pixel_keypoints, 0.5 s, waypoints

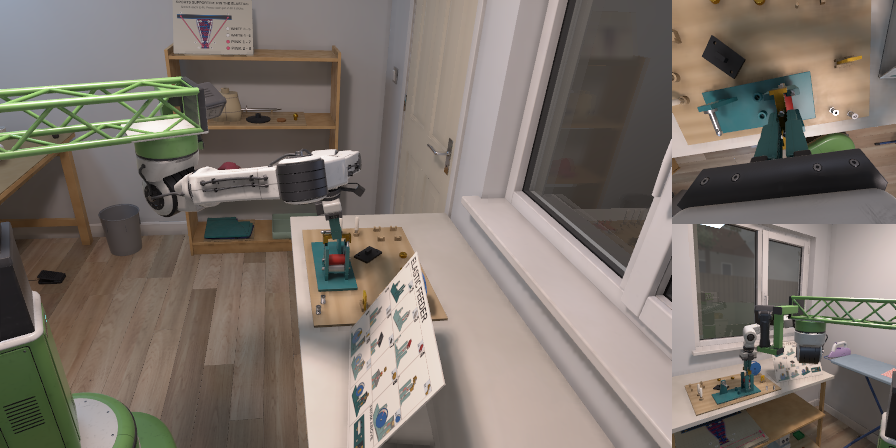R 1 28 1401, 14 86 48, 12 47 -87, 12. Base. Camera 1659, 3 -88 -47

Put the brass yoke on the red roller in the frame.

R494467505499517502500522508 B500500500
